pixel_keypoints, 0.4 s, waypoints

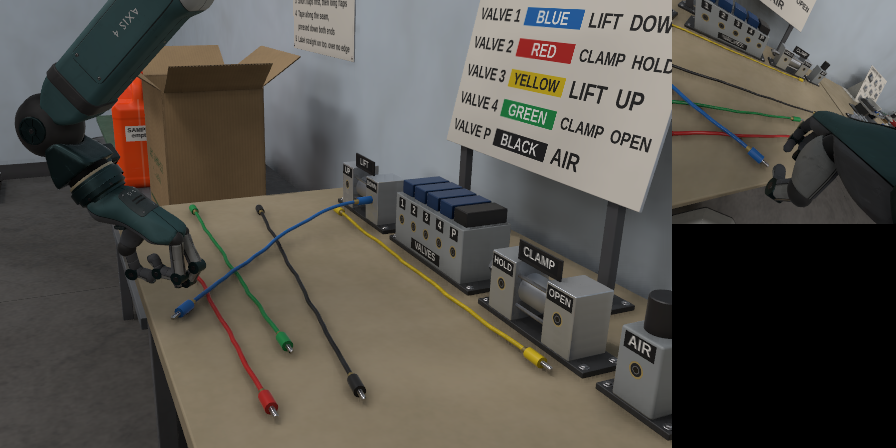R -215 80 879, 2 91 41, 95 11 -30, 13, tips 17 27 106, 17 67 108, 7 44 74. Base. Camera 406, 1 -95 -32

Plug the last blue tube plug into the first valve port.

R320474509318601507345607507t500500500i500500500m500500500 B500500500
